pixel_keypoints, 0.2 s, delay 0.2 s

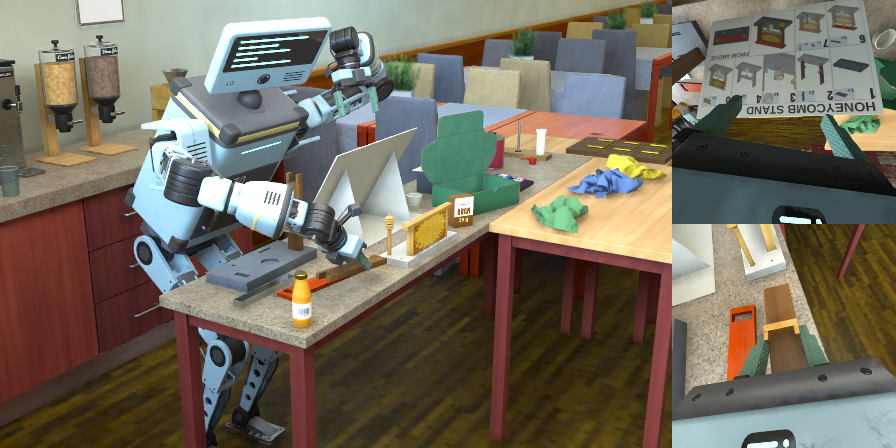R 56 96 2079, 46 48 74, 78 17 -60, 41. L 67 -332 2472, 20 98 3, 81 -19 56, 110. Base. Camera 791, -1 -95 -31

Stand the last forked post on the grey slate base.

R474492472481546463497552466 L513269500 B500500500
